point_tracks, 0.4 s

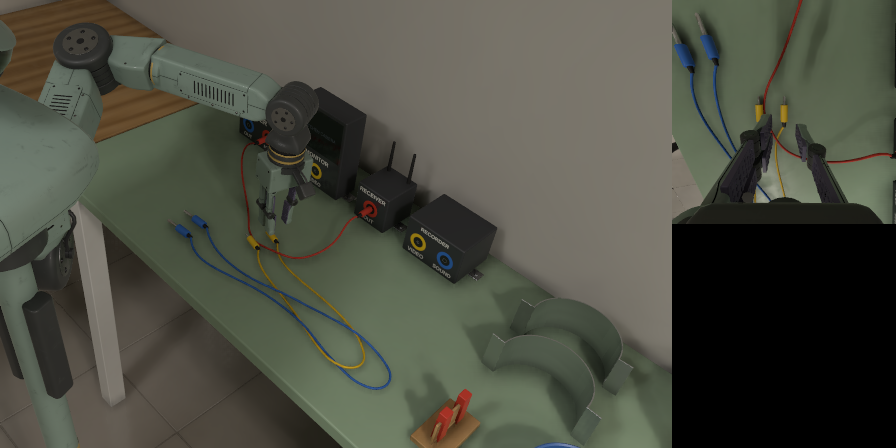R -109 -13 1296, -16 70 69, 83 -29 48, 30. Base. Camera 915, 12 -75 -65
0: (283.1, 167.0, 1.213)
1: (264.3, 220.0, 1.284)
2: (287.7, 212.4, 1.308)
base: (0.000, 0.000, 0.000)

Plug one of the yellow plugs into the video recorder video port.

0: (278.9, 179.3, 1.241)
1: (263.1, 233.5, 1.307)
2: (286.1, 225.7, 1.331)
